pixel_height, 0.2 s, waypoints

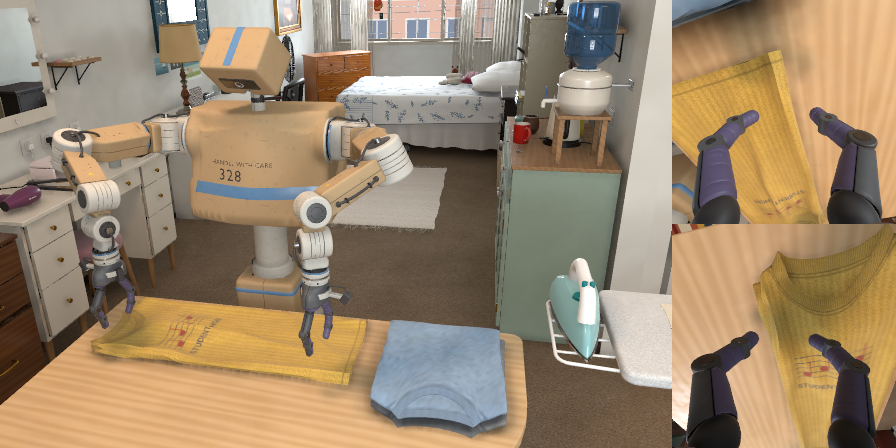R -561 733 1271, -1 100 0, 44 0 90, 59, tips 0 -38 146, 0 37 147. L -62 732 1132, -1 100 -4, -45 -4 -89, 60, tips 0 39 146, 0 -38 147. Base. Camera 831, -1 37 93, 100 3 0

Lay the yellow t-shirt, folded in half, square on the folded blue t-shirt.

R128310101500515499501t500500500i500500500 L307337102497516501501t500500500i500500500 B500500500
